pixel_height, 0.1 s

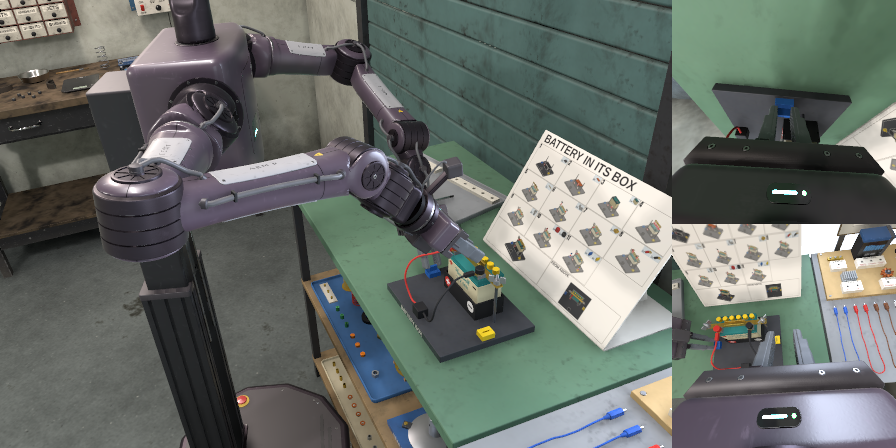R 176 548 779, 67 71 22, 32 0 -95, 26. L 152 766 1051, 15 89 -43, 94 0 34, 18. Base. Camera 814, -4 52 85, 100 8 0

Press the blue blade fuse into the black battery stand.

R469248266 L430260049499500500482 B500500500
